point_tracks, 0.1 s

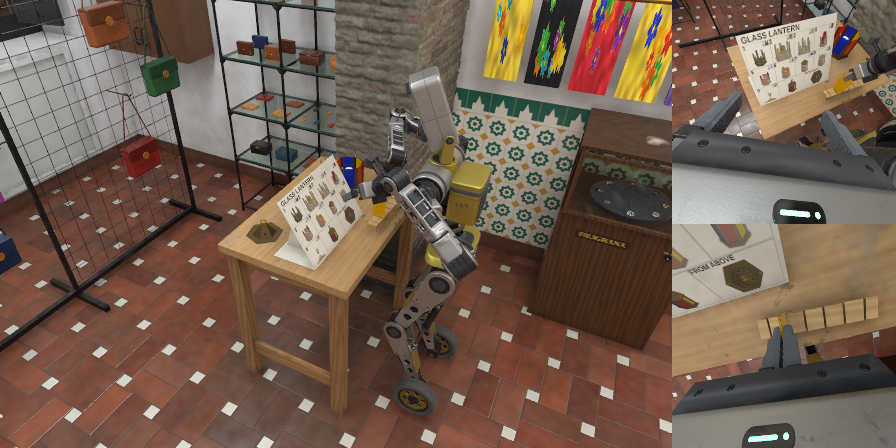R 183 -117 1983, -25 68 69, 51 -51 69, 2. L 83 -95 1507, -40 12 91, 88 -21 42, 110. Base. Camera 1223, -1 -81 -59
0: (388.1, 173.4, 1.901)
1: (377.6, 196.3, 1.976)
2: (379.9, 193.8, 1.991)
10: (379.8, 185.9, 1.398)
11: (378.6, 189.4, 1.534)
12: (343.3, 196.9, 1.480)
base: (0.000, 0.000, 0.000)

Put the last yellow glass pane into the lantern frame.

0: (386.1, 163.5, 1.890)
1: (375.8, 186.7, 1.967)
2: (378.1, 184.6, 1.980)
10: (379.8, 185.9, 1.398)
11: (378.7, 189.4, 1.534)
12: (343.4, 196.9, 1.480)
